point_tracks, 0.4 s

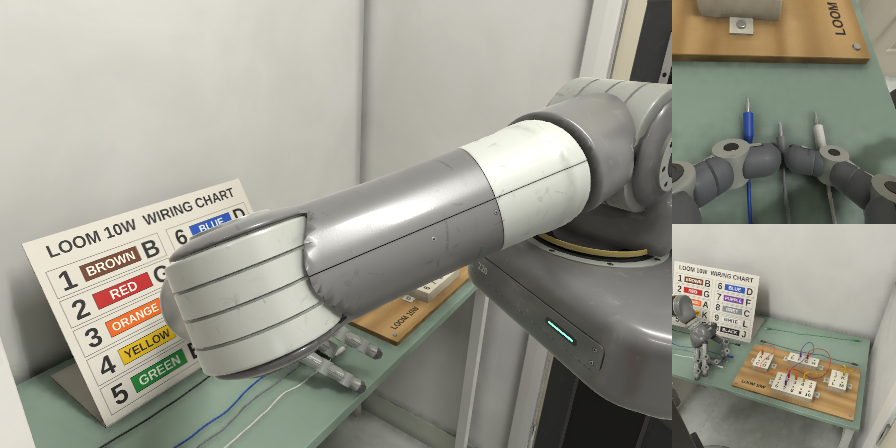R -27 229 892, 55 51 66, 69 17 -70, 2, tips 0 -15 157, 30 124 157, 0 11 160, -30 125 156. Base. Camera 562, 1 -92 -38
0: (280.9, 320.6, 0.813)
1: (316.7, 342.6, 0.900)
2: (324.5, 346.7, 0.885)
3: (0.000, -0.015, 0.157)
4: (0.030, 0.124, 0.157)
5: (0.000, 0.011, 0.160)
6: (-0.030, 0.125, 0.156)
base: (0.000, 0.000, 0.000)

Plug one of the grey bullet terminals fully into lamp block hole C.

0: (281.3, 322.1, 0.813)
1: (317.7, 344.2, 0.899)
2: (324.8, 347.9, 0.885)
3: (0.000, -0.006, 0.153)
4: (0.030, 0.117, 0.163)
5: (0.000, -0.004, 0.152)
6: (-0.030, 0.118, 0.163)
